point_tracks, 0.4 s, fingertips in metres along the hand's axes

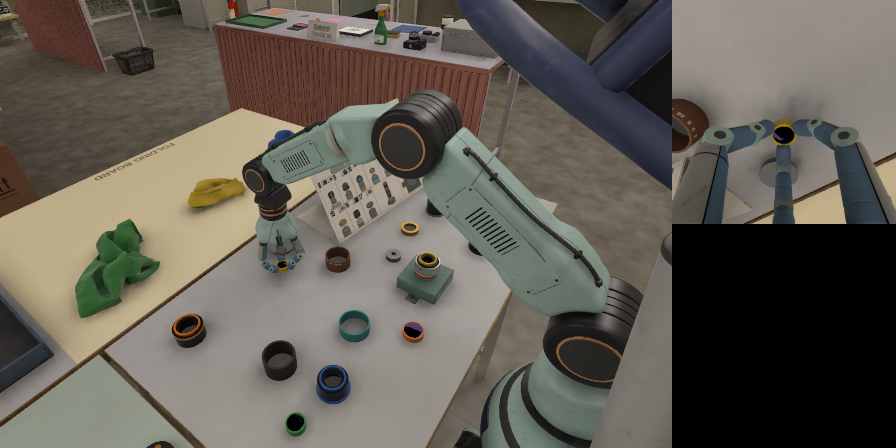R -128 93 968, 4 78 62, -96 -14 24, 25, tips 0 -21 145, 18 10 145, -17 9 145. Base. Camera 701, -4 -79 -62
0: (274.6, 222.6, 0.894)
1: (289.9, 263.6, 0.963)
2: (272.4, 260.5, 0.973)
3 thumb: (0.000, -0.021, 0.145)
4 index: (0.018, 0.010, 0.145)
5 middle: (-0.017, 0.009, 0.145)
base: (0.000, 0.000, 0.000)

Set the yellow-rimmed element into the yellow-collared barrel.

0: (313.3, 210.8, 0.860)
1: (323.3, 253.2, 0.933)
2: (310.4, 252.6, 0.936)
3 thumb: (0.000, -0.012, 0.141)
4 index: (0.006, 0.003, 0.139)
5 middle: (-0.006, 0.003, 0.139)
